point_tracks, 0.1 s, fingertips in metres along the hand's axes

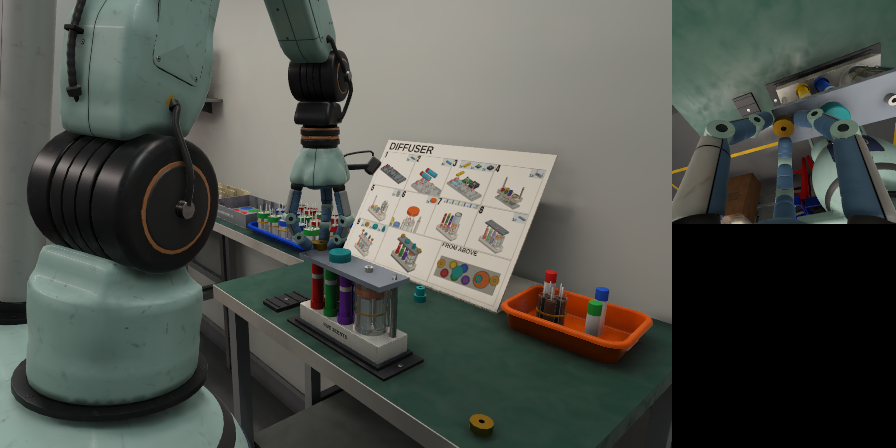R -24 25 771, 0 97 26, -19 26 -95, 31, tips 0 -24 147, 21 10 147, -20 13 147. Base. Camera 360, 0 -97 -25
0: (319.4, 164.1, 0.740)
1: (323.2, 234.0, 0.795)
2: (316.3, 243.1, 0.746)
3 thumb: (0.000, -0.024, 0.147)
4 index: (0.021, 0.010, 0.147)
5 middle: (-0.020, 0.013, 0.147)
base: (0.000, 0.000, 0.000)

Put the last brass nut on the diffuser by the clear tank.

0: (319.3, 160.6, 0.738)
1: (323.2, 230.7, 0.794)
2: (316.2, 239.8, 0.745)
4 index: (0.021, 0.011, 0.147)
5 middle: (-0.020, 0.012, 0.147)
